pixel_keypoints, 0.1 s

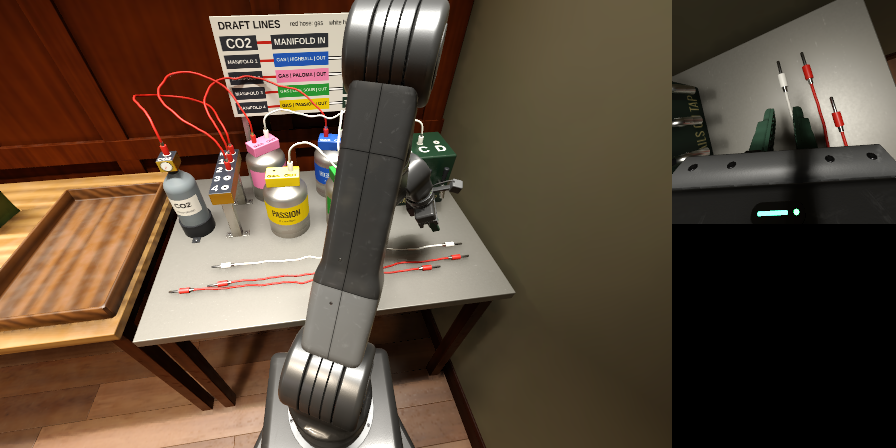R 278 -2 816, 50 51 70, -7 83 -55, 20. Base. Head -2 45. Camera 697, 0 -71 -71

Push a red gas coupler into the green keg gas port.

R580477509597501501600518498 B500500500
